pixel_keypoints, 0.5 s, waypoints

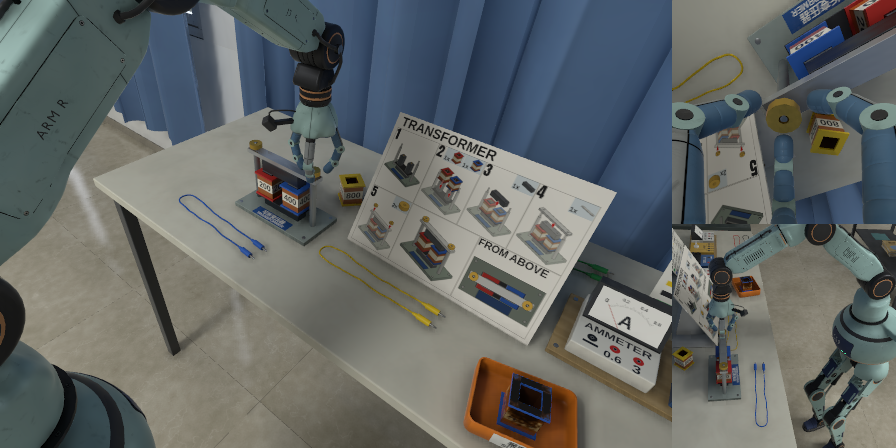R -47 -116 859, -6 77 64, 16 -63 76, 43, tips 0 -29 146, 26 15 146, -26 14 146. Base. Camera 1423, 5 -77 -63

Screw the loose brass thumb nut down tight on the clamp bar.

R478337501490426513464408489t500499500i500500500m500500500 B500500500
